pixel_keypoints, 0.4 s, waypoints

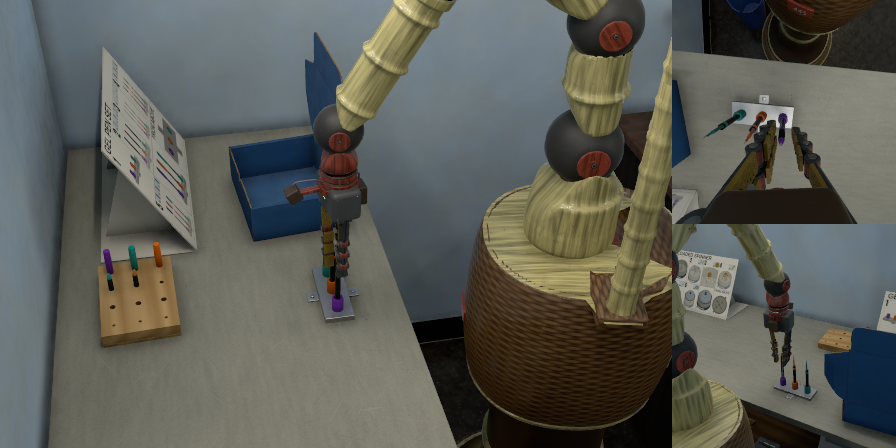R 5 67 1652, 0 79 61, 32 58 -75, 24. Base. Camera 1193, 0 -79 -61

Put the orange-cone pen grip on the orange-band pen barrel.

R498429477494503478503524478
